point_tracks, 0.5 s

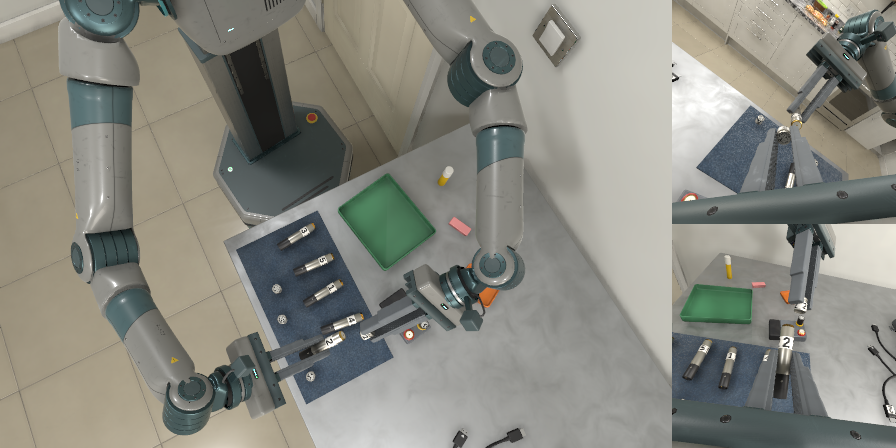R -33 237 831, 74 -14 65, 42 86 -30, 19. L 67 199 809, -76 50 41, -65 -59 -49, 19. Camera 1906, 0 -26 -97
0: (264.6, 369.4, 0.753)
1: (313.6, 337.2, 0.837)
2: (321.9, 356.3, 0.825)
10: (425.3, 302.4, 0.759)
11: (364.4, 324.6, 0.799)
12: (376.9, 334.3, 0.818)

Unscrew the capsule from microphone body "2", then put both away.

0: (308.7, 303.7, 0.804)
1: (345.3, 284.2, 0.899)
2: (350.2, 292.5, 0.894)
10: (465.5, 286.7, 0.784)
11: (417.8, 305.5, 0.868)
12: (425.7, 309.4, 0.874)
